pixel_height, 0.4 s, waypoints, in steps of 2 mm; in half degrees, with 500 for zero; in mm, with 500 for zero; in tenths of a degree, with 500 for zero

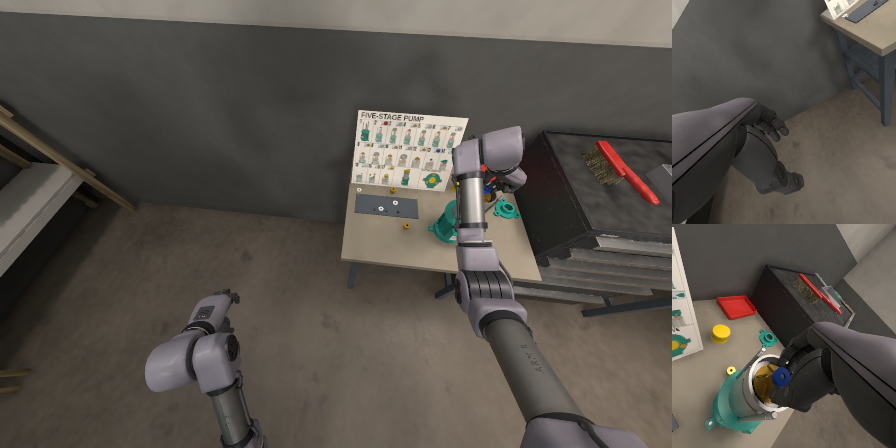R 456 538 425, -1 100 0, 96 1 28, 30, tips 15 24 124, 22 69 125, 5 69 125, -11 40 65, -27 38 59. L -286 659 82, -5 100 -2, 12 -1 -99, 59, tips 15 -10 125, 24 -84 126, 5 -84 125, -14 -85 122, -36 -84 109. Base. Camera 1574, 0 87 49, 100 0 0

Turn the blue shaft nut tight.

R486187518501424500501t500500500i500500501m500500500r500500500l500500501 L231314457500500500501t500500500i500500500m500500500r500500500l500500500 B500500500
